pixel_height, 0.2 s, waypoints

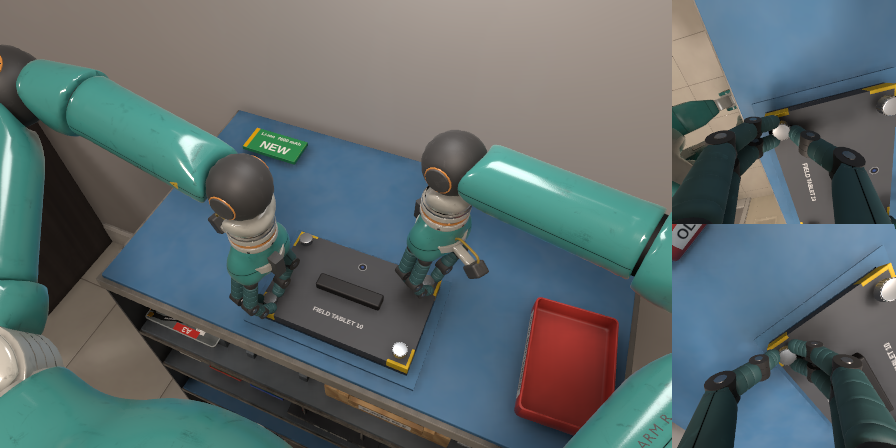R 114 648 399, 0 100 -1, -85 -1 -53, 8, tips 0 -12 145, 12 12 146, -12 14 146. L -116 648 375, 1 100 1, 67 -1 74, 8, tips 0 13 145, 12 -13 146, -12 -11 146. Base. Camera 700, -3 79 61, 100 4 0

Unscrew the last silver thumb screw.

R429275054500442500492t500514493i500490496m500488496 L269293053499442499492t500486494i500511496m500511496 B500500500
